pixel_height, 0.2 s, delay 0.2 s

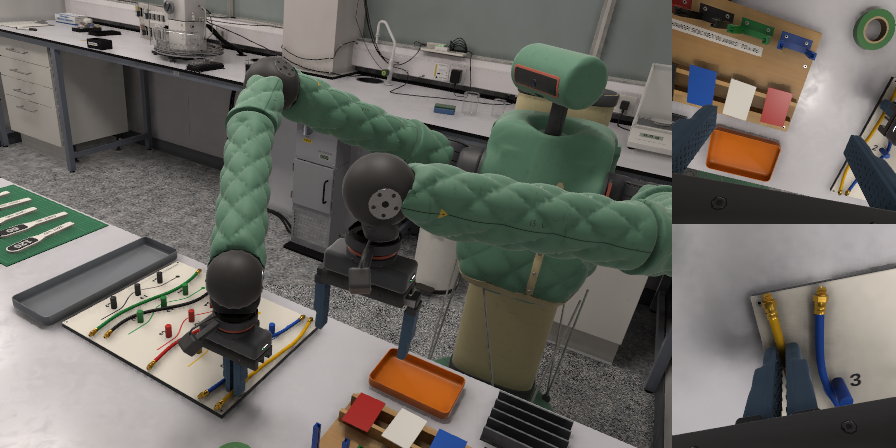R -114 640 674, 0 100 0, -88 0 47, 6. L 72 439 575, 0 100 0, -90 0 44, 110. Camera 653, 4 44 90, 100 -8 0

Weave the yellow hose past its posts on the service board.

R237371037500501500494 L360332214
